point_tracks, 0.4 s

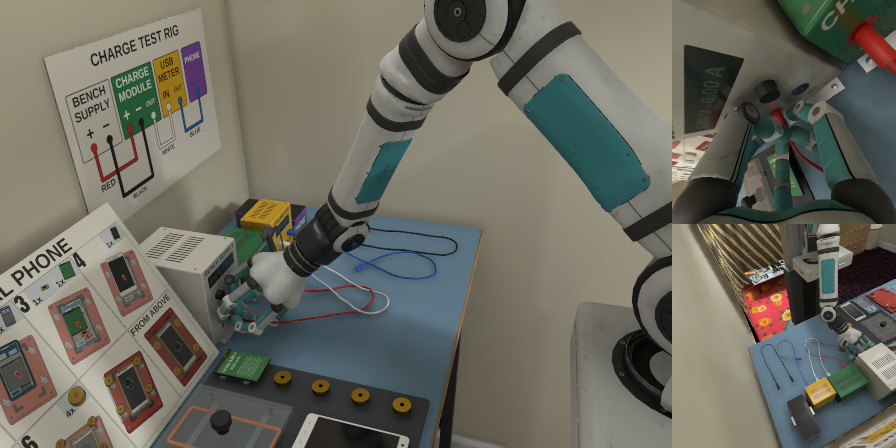R -174 156 958, -73 62 30, 61 78 -13, 1, tips 0 0 127, 17 -6 147, 9 9 131, -9 8 134, -18 -6 147. Base. Camera 647, -4 -87 -50
0: (281.9, 273.3, 0.923)
1: (228.5, 310.5, 0.960)
2: (235.8, 320.4, 0.957)
3: (0.000, 0.000, 0.127)
4: (0.017, -0.006, 0.147)
5: (0.009, 0.009, 0.131)
6: (-0.009, 0.008, 0.134)
7: (-0.018, -0.006, 0.147)
base: (0.000, 0.000, 0.000)

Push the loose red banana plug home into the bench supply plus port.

0: (282.8, 273.3, 0.922)
1: (228.7, 309.7, 0.959)
2: (237.1, 321.2, 0.956)
3: (0.000, 0.000, 0.126)
4: (0.023, -0.008, 0.147)
5: (0.015, 0.017, 0.133)
6: (-0.009, 0.013, 0.140)
7: (-0.024, -0.008, 0.147)
